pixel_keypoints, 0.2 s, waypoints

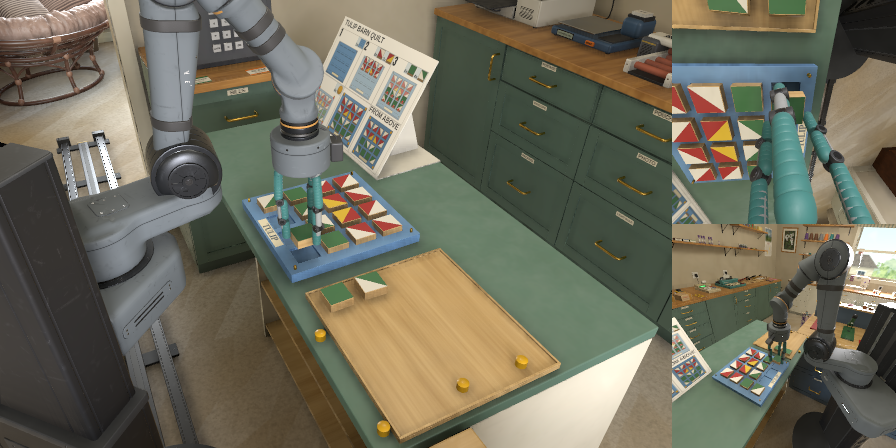R -58 9 1009, 1 81 58, -34 55 -76, 54. Base. Camera 671, 0 -81 -58

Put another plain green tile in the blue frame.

R454405540464472533451499542 B500500500
